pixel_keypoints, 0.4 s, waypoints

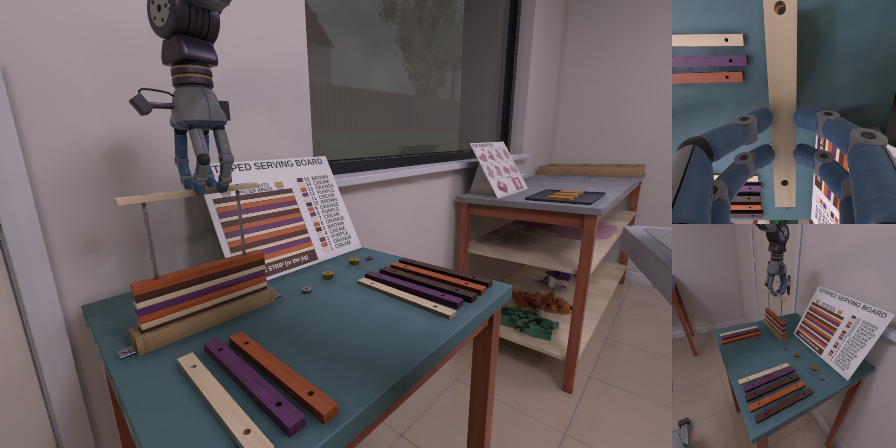R -215 -65 545, 4 97 22, -69 -13 71, 16, tips 18 -16 146, 18 16 146, -18 16 146, -18 -16 146. Base. Camera 1132, -4 -97 -23

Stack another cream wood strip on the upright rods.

R367338506375451516369450496t500516493i500476489m500475488r500526488 B500500500
